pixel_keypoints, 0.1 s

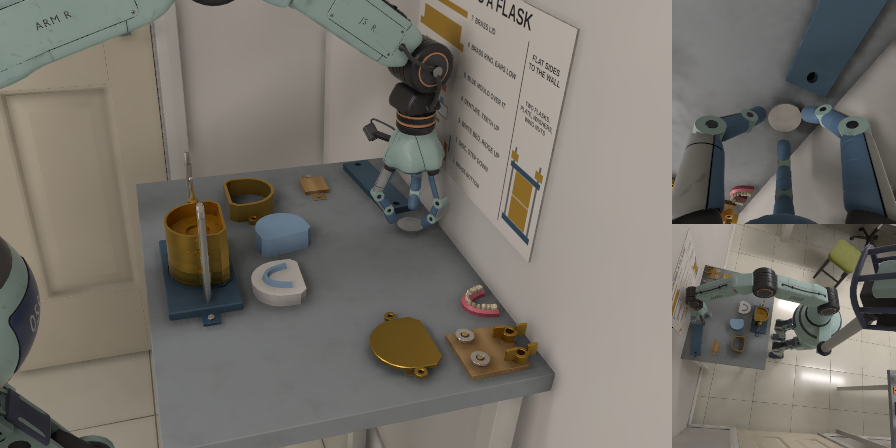R 121 -19 1129, 1 85 53, 96 -16 24, 46, tips 0 -31 147, 27 16 147, -27 15 147. Base. Camera 605, 3 -85 -53

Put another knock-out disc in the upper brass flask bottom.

R576390505556492506589484504t500505500i495497500m505497500 B500500500
